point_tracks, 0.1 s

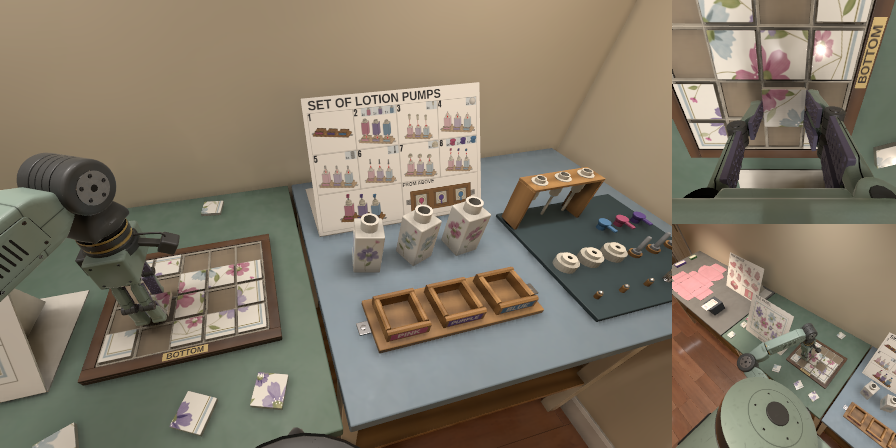R -319 133 539, 0 74 68, 24 66 -71, 47. Base. Camera 512, 0 -74 -68
0: (118.2, 253.1, 0.458)
1: (154.2, 284.1, 0.563)
2: (147.1, 316.5, 0.515)
base: (0.000, 0.000, 0.000)

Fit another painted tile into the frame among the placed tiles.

0: (120.5, 255.4, 0.461)
1: (155.6, 286.6, 0.565)
2: (149.2, 317.1, 0.520)
